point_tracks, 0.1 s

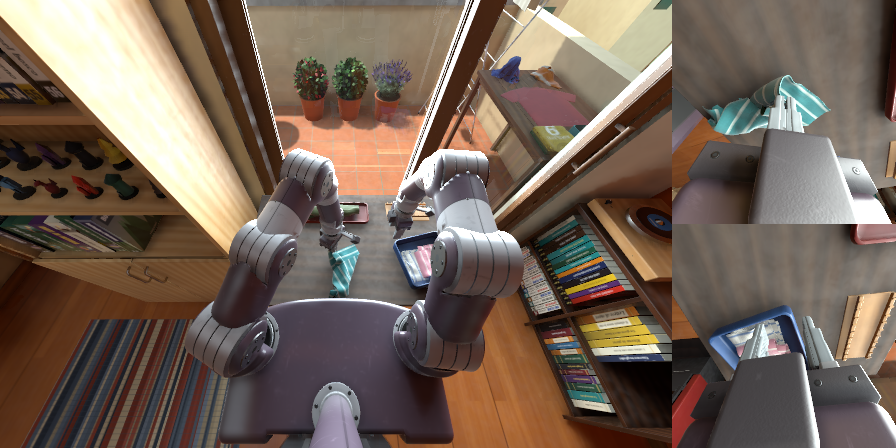R 229 23 865, 0 54 84, -9 -84 54, 46. L -12 95 889, 1 53 85, 55 -71 44, 2. Base. Head 0 57. Camera 895, 0 -54 -84
0: (402.1, 210.6, 0.764)
1: (396.3, 236.3, 0.847)
2: (392.3, 221.7, 0.883)
10: (331.2, 231.8, 0.787)
11: (333.4, 244.9, 0.894)
12: (330.3, 249.0, 0.884)
base: (0.000, 0.000, 0.000)
head: (0.000, 1.001)

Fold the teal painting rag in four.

0: (398.9, 212.4, 0.766)
1: (393.6, 237.9, 0.849)
2: (389.4, 223.2, 0.885)
10: (330.3, 231.7, 0.785)
11: (332.8, 245.0, 0.891)
12: (328.8, 248.9, 0.882)
head: (-0.002, 1.001)
